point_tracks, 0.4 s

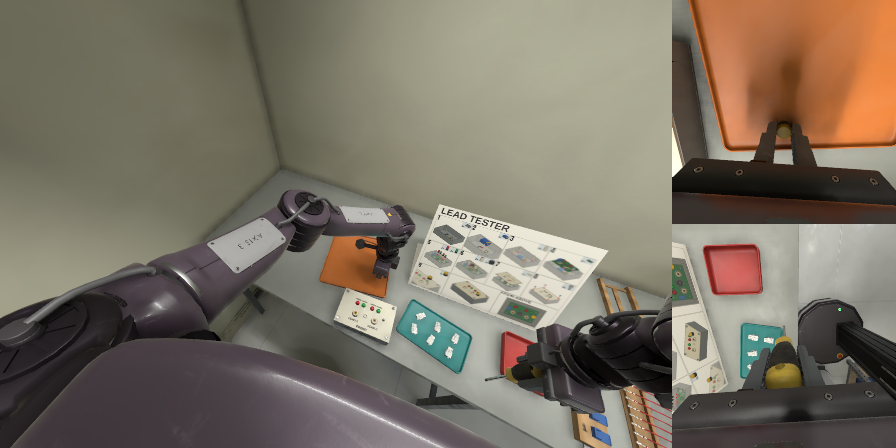R 370 289 435, 0 64 77, -40 70 -58, 33. L 159 174 804, 0 64 77, 39 -71 59, 18. Base. Head 20 50. Camera 755, 0 -64 -77
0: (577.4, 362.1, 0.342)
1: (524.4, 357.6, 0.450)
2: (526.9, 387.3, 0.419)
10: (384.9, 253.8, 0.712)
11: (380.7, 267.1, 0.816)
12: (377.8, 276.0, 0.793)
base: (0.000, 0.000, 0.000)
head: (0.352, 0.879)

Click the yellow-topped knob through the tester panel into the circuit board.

0: (577.5, 362.0, 0.342)
1: (525.1, 366.1, 0.440)
2: (526.1, 377.7, 0.428)
10: (386.9, 247.9, 0.683)
11: (382.0, 263.3, 0.785)
12: (379.7, 270.6, 0.767)
